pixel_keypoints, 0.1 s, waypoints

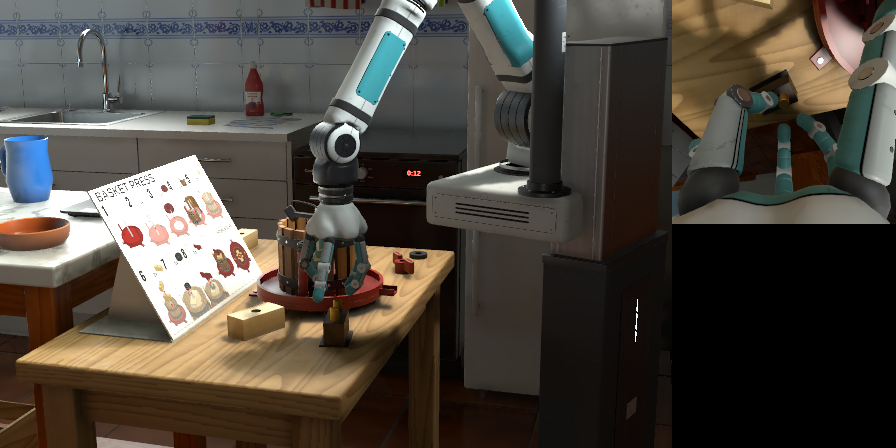R 3 107 1683, 2 97 23, 100 -3 3, 34, tips 0 -25 147, 111 -36 131, 15 20 146, -15 20 147, -113 -37 129. Base. Camera 578, -2 -97 -23

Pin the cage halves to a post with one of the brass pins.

R499506503483604503517603503i502499498m500500500r499501500l500500499 B500500500
